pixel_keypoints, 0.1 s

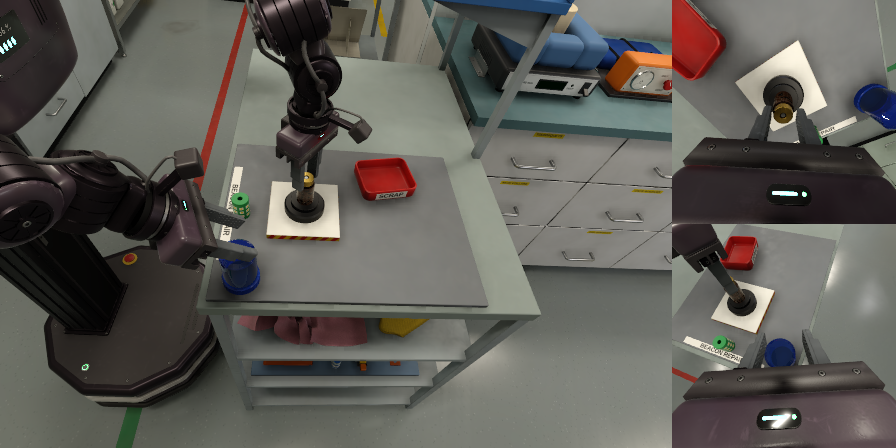R -138 19 524, 56 24 79, 42 74 -52, 52. L -55 -86 661, -12 61 79, -55 62 -56, 35. Base. Camera 1436, 11 -61 -79

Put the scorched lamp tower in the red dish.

R327486500 L473346500456434507483422492 B500500500
